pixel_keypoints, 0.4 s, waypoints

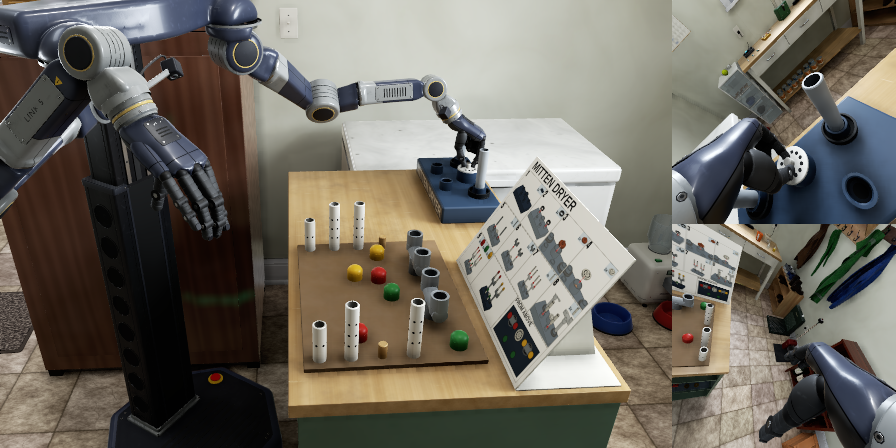R -204 -15 828, -1 88 48, 86 26 -45, 96, tips 15 -12 123, 21 106 124, 4 106 125, -13 107 122, -28 104 102. L 372 -171 1687, 1 88 47, -100 -4 8, 1, tips 15 -35 124, 16 -58 125, 7 -45 63, -10 -43 56, -22 -42 51. Base. Camera 756, 1 -88 -48

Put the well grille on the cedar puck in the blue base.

R342359500322468500384499500 L635345500626406500637408499t500502500i500498500m500500500r500501500l501501501 B500500500
